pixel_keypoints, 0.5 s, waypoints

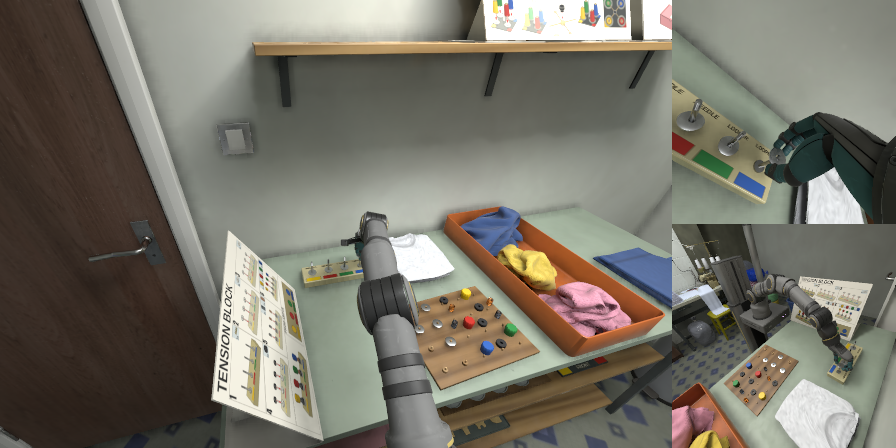R 80 100 933, 0 83 56, -7 -56 83, 21, tips 13 22 104, 21 55 105, 5 56 105. Base. Camera 1482, 0 -83 -56

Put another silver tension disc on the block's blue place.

R525502506524551512522543499t500509498i499496499m500495499
